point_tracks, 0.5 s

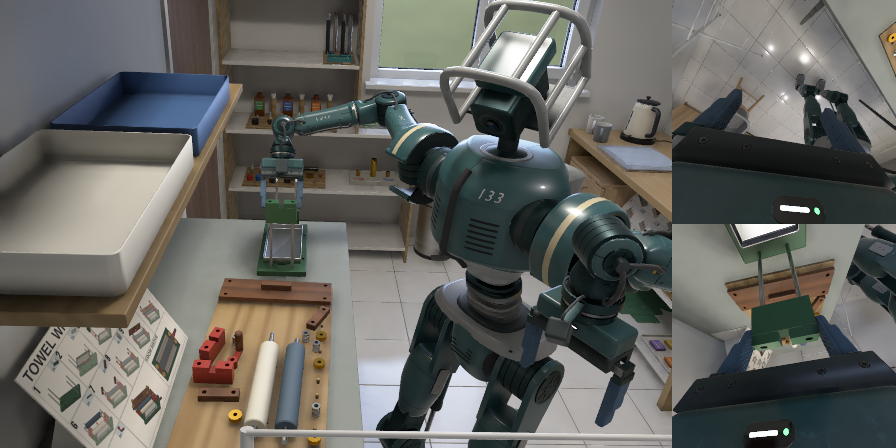R -147 -54 1517, -2 99 -10, 100 2 5, 84. L 300 211 738, -4 88 47, -53 -42 74, 110. Base. Camera 887, 4 -88 -47
0: (281.7, 159.0, 1.529)
1: (261.1, 202.3, 1.514)
2: (299.7, 203.3, 1.519)
10: (586.4, 309.5, 0.682)
11: (524.9, 354.6, 0.786)
12: (607.3, 417.1, 0.689)
base: (0.000, 0.000, 0.000)

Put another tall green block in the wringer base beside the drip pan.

0: (281.8, 173.3, 1.548)
1: (263.2, 216.2, 1.535)
2: (297.6, 217.1, 1.539)
10: (586.5, 309.2, 0.682)
11: (525.0, 354.4, 0.786)
12: (607.4, 416.8, 0.690)
